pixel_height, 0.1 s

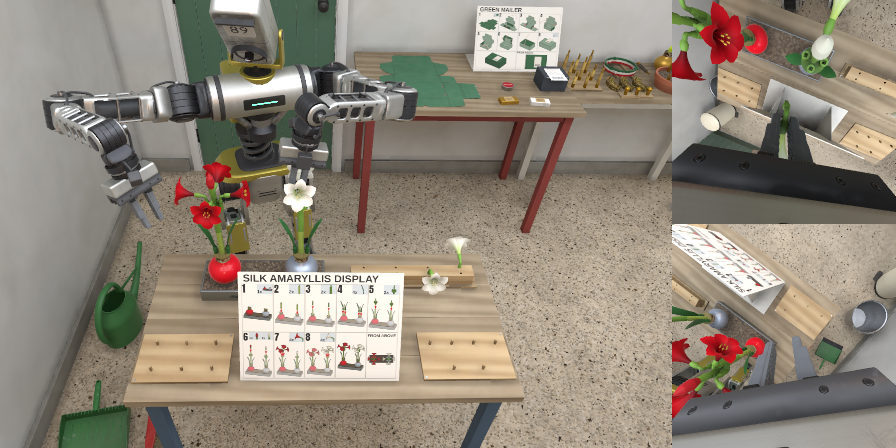R -394 812 874, 28 95 -16, -64 6 -77, 24. L -74 814 1000, -18 98 -12, 97 20 12, 11. Base. Camera 1254, 2 68 73, 100 -3 0

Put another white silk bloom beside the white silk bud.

R129222426512529516500 L298186426496507481489 B500500500
